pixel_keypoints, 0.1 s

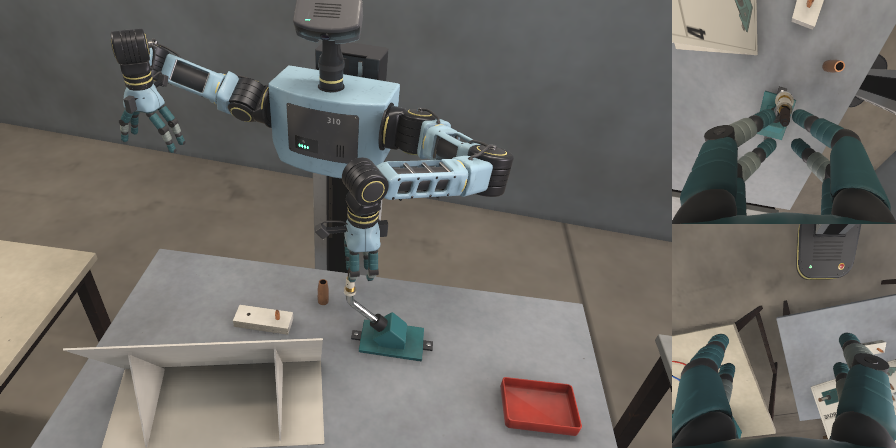R -433 -203 1259, -1 77 64, 94 23 -27, 112, tips 19 -66 131, 19 66 131, -19 66 131, -19 -66 131. L 49 94 1094, -1 77 64, -12 -63 77, 17, tips 19 16 131, 19 -17 131, -19 -16 131, -19 16 131. Base. Camera 972, 1 -77 -63

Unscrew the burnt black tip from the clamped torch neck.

R306300500t500500500i500500500m500500500r500500500 L524506492524567488519578497t500494500i500504500m500504500r500496500 B500500500
